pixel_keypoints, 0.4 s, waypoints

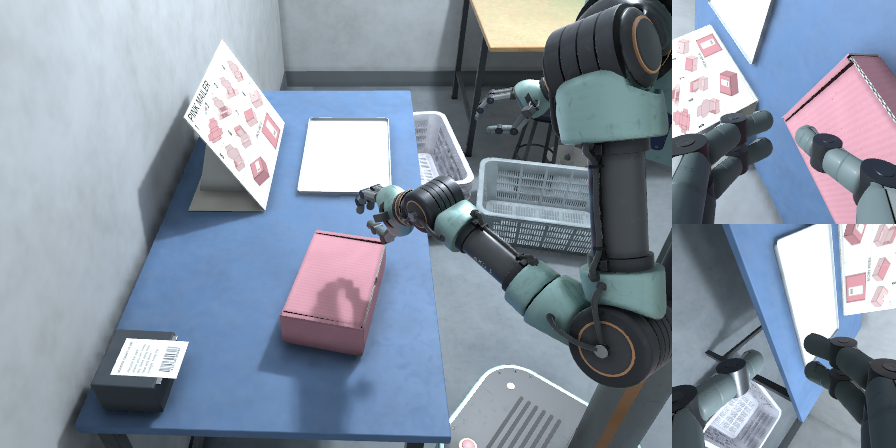R 358 -244 1334, -70 33 63, -62 -72 -31, 30, tips 0 -24 146, 12 23 147, -12 23 147. L 64 -16 1077, -36 6 93, 33 94 7, 16, tips 0 17 146, 12 -16 147, -12 -16 147. Base. Camera 877, -2 -76 -65

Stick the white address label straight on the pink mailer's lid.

R696309499656359500643331498t500500499i500500500m500500500 L562478499535499499529476499t500500500i500501500m500500500 B490484427
